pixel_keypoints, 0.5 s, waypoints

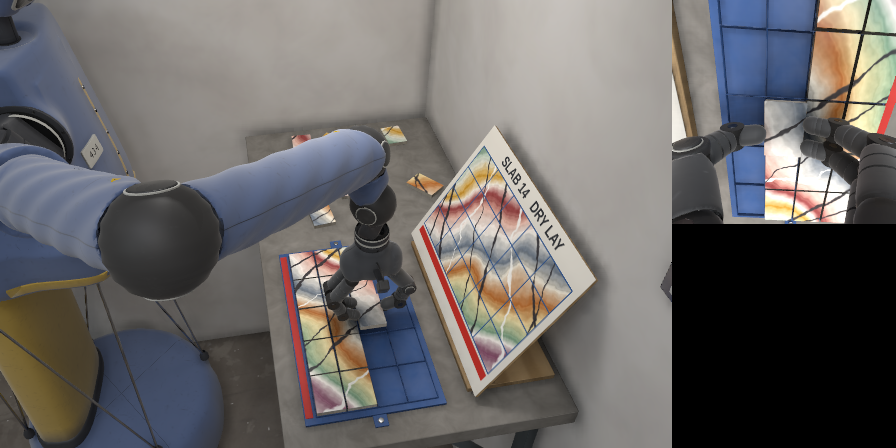R 64 162 1229, 1 75 67, -99 12 -12, 41, tips 0 -33 159, 15 31 160, -15 31 160. Base. Camera 1810, -1 -75 -66

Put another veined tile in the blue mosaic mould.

R534566506544628505521633506t500508497i500494498m500494498 B500500500
